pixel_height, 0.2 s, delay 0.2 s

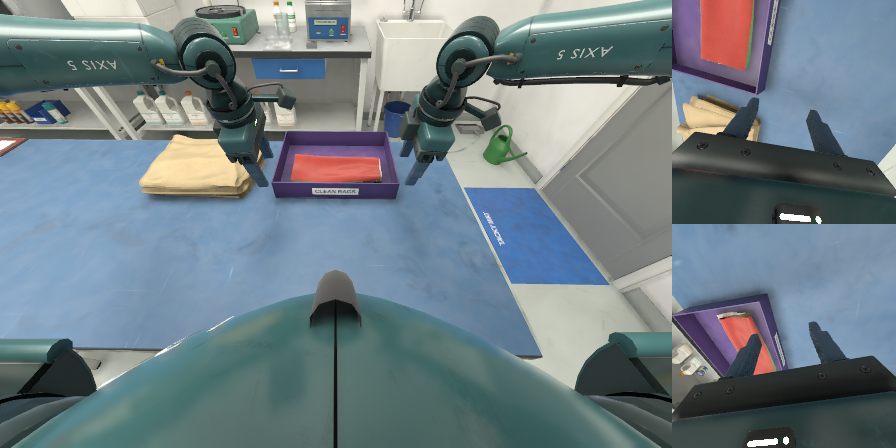R 153 293 391, -8 98 19, 1 20 -98, 67. L -150 294 387, 8 98 19, 0 19 -98, 67. Base. Head 0 52. Camera 467, 0 78 62, 100 0 0

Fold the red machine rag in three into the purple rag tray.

R431179189488500502513 L241181187490500498512 B500500500 E499500
